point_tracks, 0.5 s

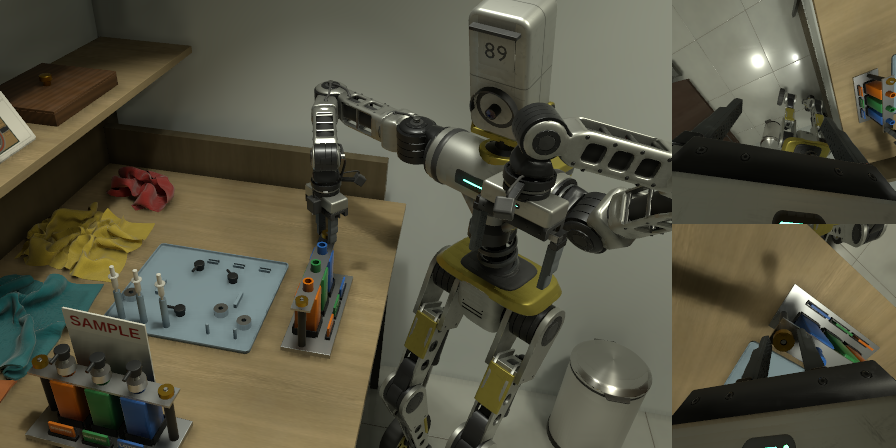R -22 23 1471, 0 83 56, 57 46 -68, 36. L 257 54 903, -4 83 55, -67 -43 61, 110. Base. Camera 977, 4 -83 -55
0: (325.1, 189.9, 1.403)
1: (319.3, 227.0, 1.490)
2: (332.4, 237.9, 1.452)
10: (524.7, 189.4, 0.837)
11: (472.6, 239.6, 0.942)
12: (546.2, 280.6, 0.863)
base: (0.000, 0.000, 0.000)

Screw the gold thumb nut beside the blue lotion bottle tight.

0: (325.0, 190.0, 1.403)
1: (315.0, 230.1, 1.479)
2: (336.7, 234.6, 1.463)
10: (524.5, 189.7, 0.837)
11: (472.5, 239.8, 0.942)
12: (546.1, 280.8, 0.864)
